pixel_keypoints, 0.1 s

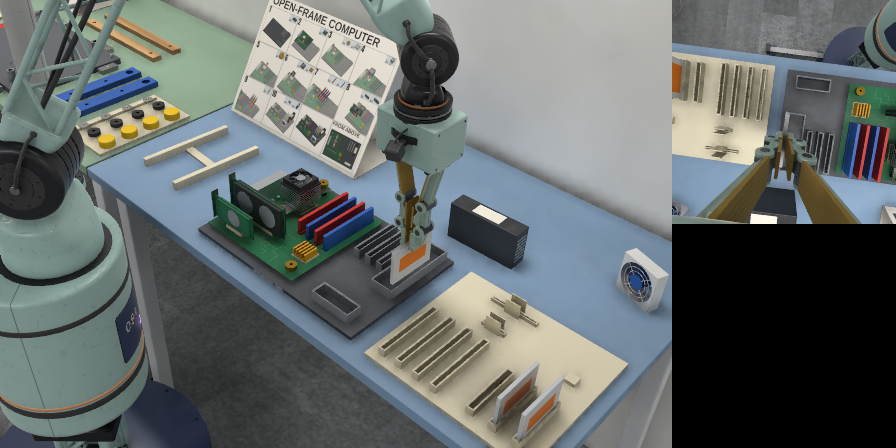R 132 18 1340, 0 80 60, -71 -42 57, 6. Base. Camera 1744, 1 -79 -61

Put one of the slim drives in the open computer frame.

R565406530566494531557486529 B500500500
